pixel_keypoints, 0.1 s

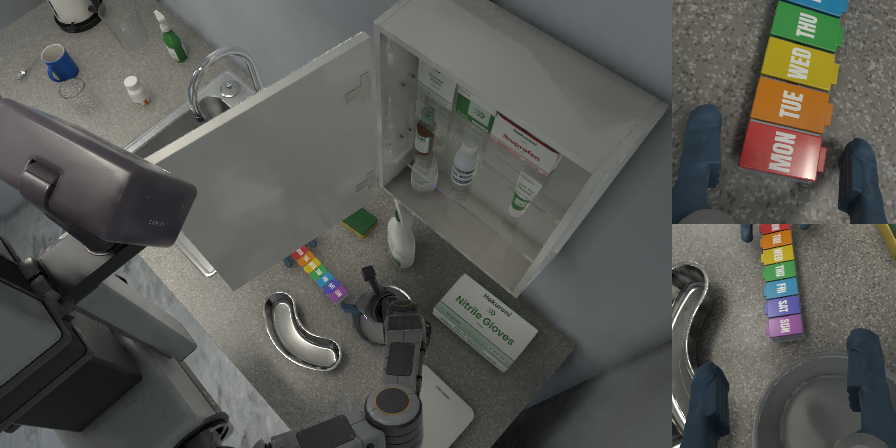R 53 161 1202, -46 -14 88, 69 -68 25, 72. L -95 77 1397, 51 76 40, -75 62 -22, 71. Base. Camera 1303, -9 -43 -90

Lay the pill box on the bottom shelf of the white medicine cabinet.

R550626500 L438491502456551506471532499 B500500500
